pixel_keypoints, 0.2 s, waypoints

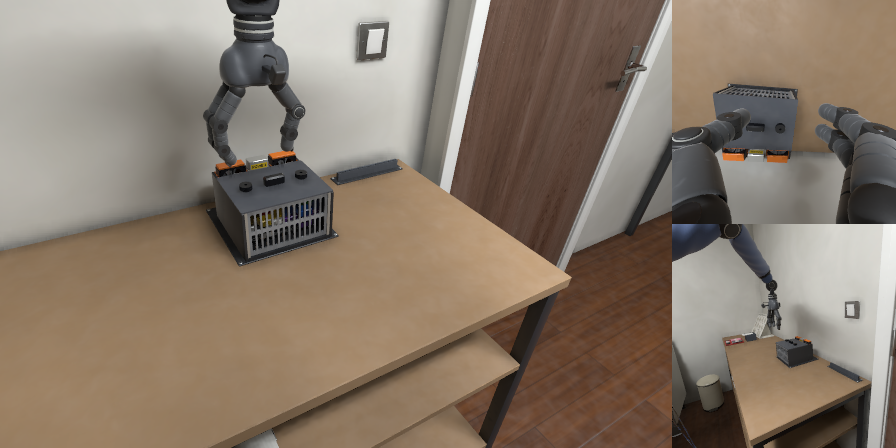R -137 -137 782, -7 83 55, -86 24 -46, 89, tips 0 -56 177, 15 55 178, -15 55 178. Base. Camera 1388, 4 -83 -56

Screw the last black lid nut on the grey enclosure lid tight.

done
